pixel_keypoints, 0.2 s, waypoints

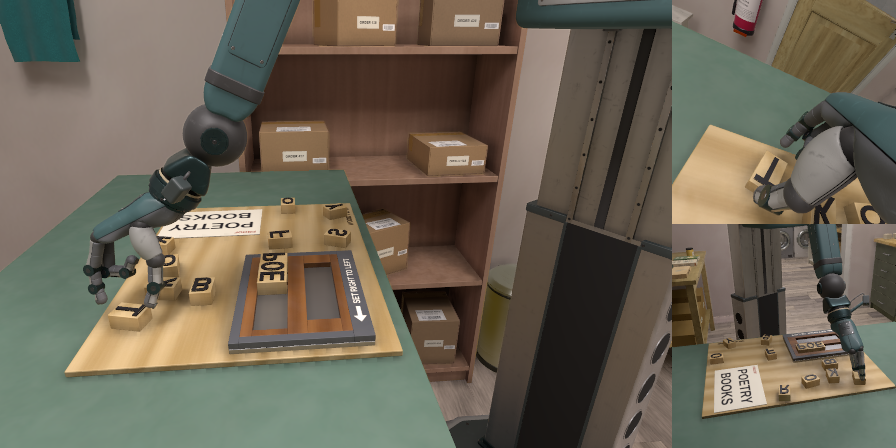R -269 92 566, -4 99 13, -99 -5 12, 33, tips 15 14 124, 15 81 126, 6 44 74. Base. Camera 359, 0 -92 -39

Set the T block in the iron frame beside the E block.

R290478507309618507275614506t500503500i500495500m500500500 B500500500
